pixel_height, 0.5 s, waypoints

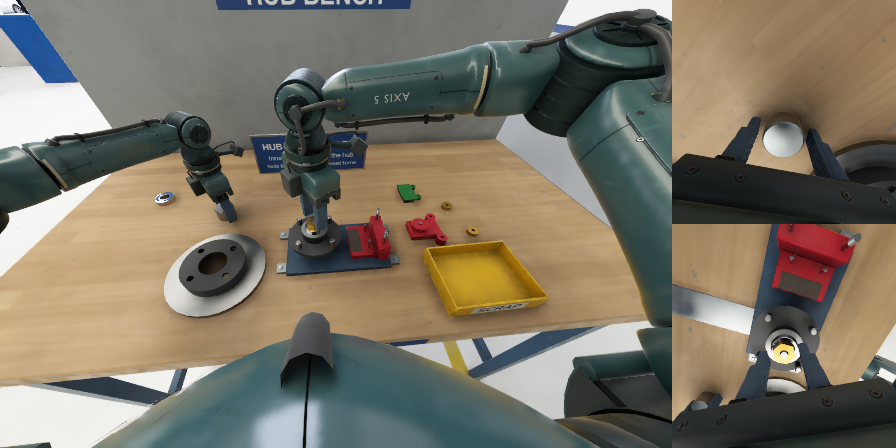R -43 306 316, -1 100 1, 57 1 -82, 38. L -287 395 431, 0 100 0, 66 0 -75, 61. Base. Head -5 46. Camera 412, 0 72 69, 100 0 0

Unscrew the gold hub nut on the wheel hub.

R313219098500499500476 L225209017
